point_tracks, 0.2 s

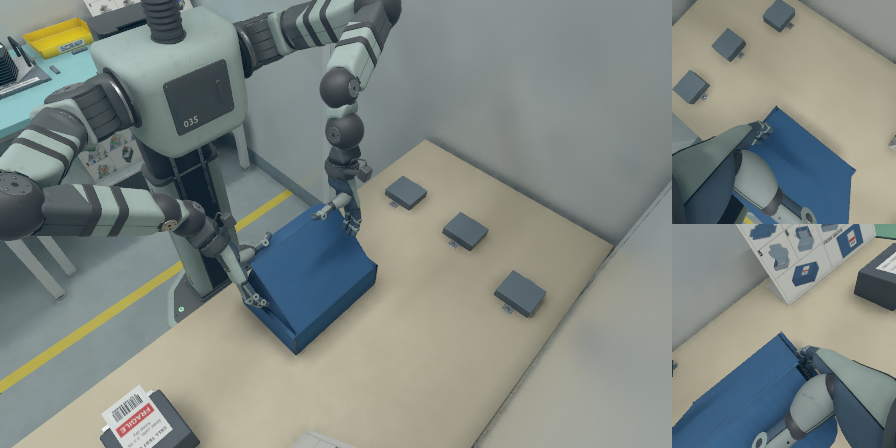R -132 95 917, 84 5 54, -3 100 -5, 81, tips 12 -31 89, 17 110 90, 4 111 91, -11 111 88. L -8 13 874, -48 88 7, -53 -23 -82, 81, tips 13 31 89, 17 -110 90, 4 -111 91, -11 -111 87. Base. Camera 1710, 2 -65 -76
0: (214.6, 269.0, 0.852)
1: (272.3, 244.4, 0.919)
2: (270.6, 292.8, 0.915)
3: (0.012, -0.031, 0.089)
4: (0.017, 0.110, 0.090)
5: (0.004, 0.111, 0.091)
6: (-0.011, 0.111, 0.088)
10: (360.0, 176.2, 0.866)
11: (316.7, 223.9, 0.833)
12: (343.9, 234.7, 0.916)
13: (0.013, 0.031, 0.089)
14: (0.017, -0.110, 0.090)
15: (0.004, -0.111, 0.091)
16: (-0.011, -0.111, 0.087)
base: (0.000, 0.000, 0.000)

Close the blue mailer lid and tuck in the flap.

0: (210.0, 269.0, 0.842)
1: (268.4, 243.6, 0.909)
2: (266.4, 292.4, 0.908)
4: (0.017, 0.110, 0.091)
5: (0.003, 0.109, 0.092)
10: (347.9, 189.6, 0.860)
11: (302.2, 236.6, 0.826)
12: (325.8, 244.1, 0.916)
13: (0.013, 0.032, 0.089)
14: (0.018, -0.110, 0.090)
15: (0.003, -0.110, 0.091)
base: (0.000, 0.000, -0.001)
